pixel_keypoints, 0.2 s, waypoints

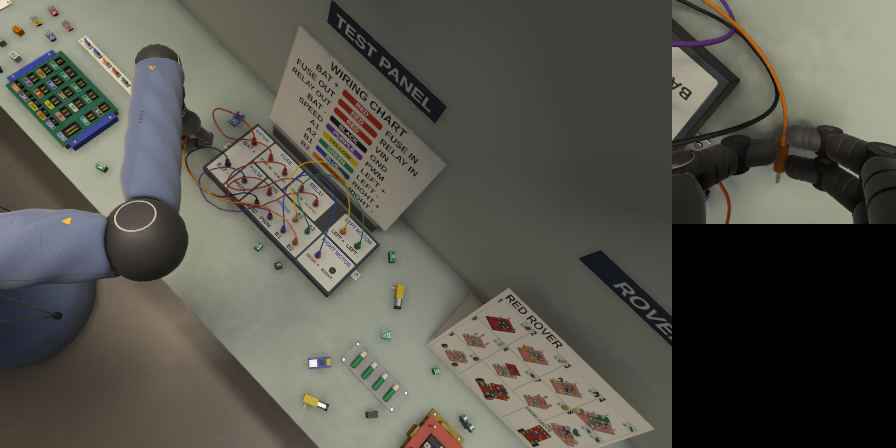R -402 -215 1308, -14 26 96, -99 -12 -11, 5, tips 0 -16 158, 15 11 160, -15 11 160. Base. Camera 1277, 15 -29 -94

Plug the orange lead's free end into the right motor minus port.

R339342448352370454346367456t500503499i500498499m500497499 B500500500
